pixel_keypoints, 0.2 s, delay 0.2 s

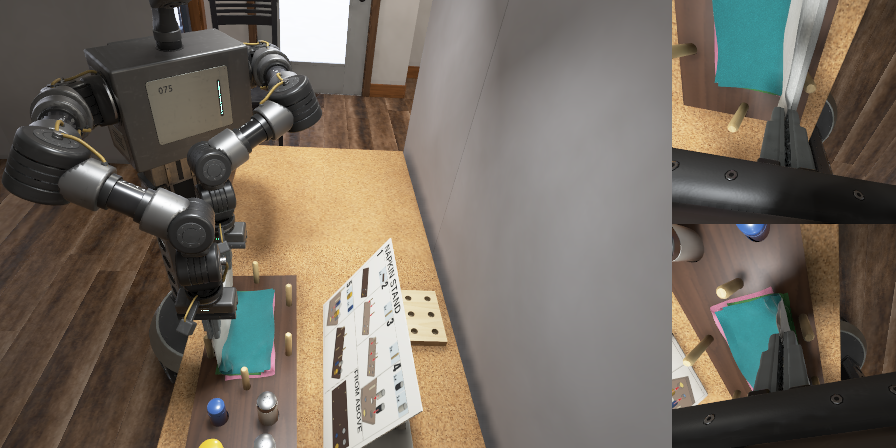R -260 230 889, -6 76 65, -100 0 -9, 2. L -274 99 1041, -6 76 65, -100 -1 -9, 2. Base. Camera 934, 6 -76 -65

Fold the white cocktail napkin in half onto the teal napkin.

R374612512385665510377665511 L386510509390563509396563508 B500500500
